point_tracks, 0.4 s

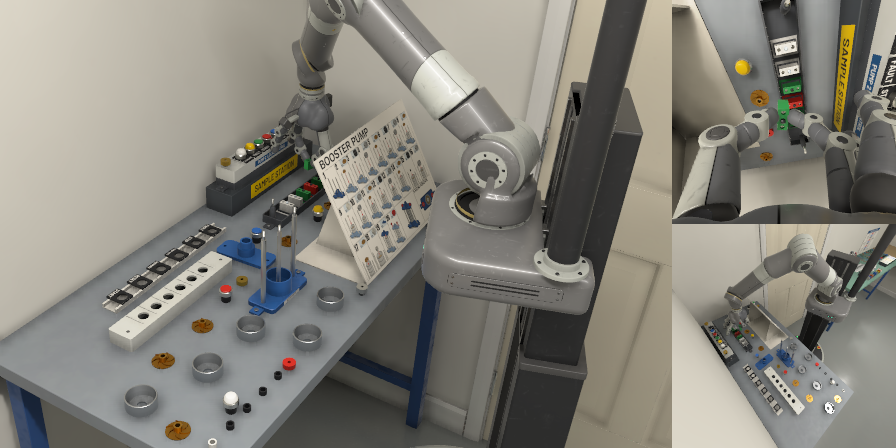R -64 -166 1974, -4 77 63, -72 -46 51, 9, tips 0 -18 175, 30 94 177, 0 14 178, -30 95 177. Base. Camera 1903, 6 -85 -53
0: (310.2, 113.8, 1.898)
1: (313.2, 158.1, 1.966)
2: (304.8, 153.2, 1.981)
3: (0.000, -0.018, 0.175)
4: (0.030, 0.094, 0.177)
5: (0.000, 0.014, 0.178)
6: (-0.030, 0.095, 0.177)
base: (0.000, 0.000, 0.000)

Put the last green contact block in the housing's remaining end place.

0: (324.2, 115.3, 1.938)
1: (322.7, 157.1, 2.012)
2: (314.9, 155.7, 2.013)
3: (0.000, -0.012, 0.173)
5: (0.000, 0.003, 0.173)
6: (-0.030, 0.096, 0.176)
